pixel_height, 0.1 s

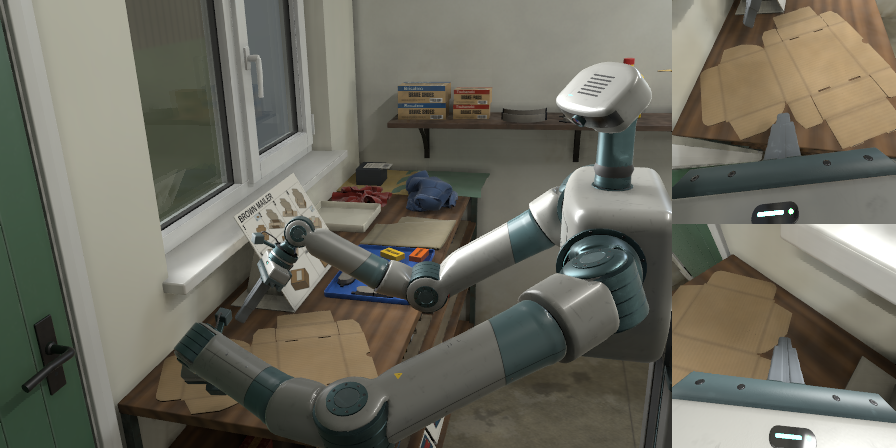R -277 763 1450, -61 78 -17, -24 2 97, 0. L -243 765 1139, 7 76 64, 99 -1 -10, 0. Base. Camera 821, -2 34 94, 100 6 0

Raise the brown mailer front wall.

R244328026 L242398025 B500500500
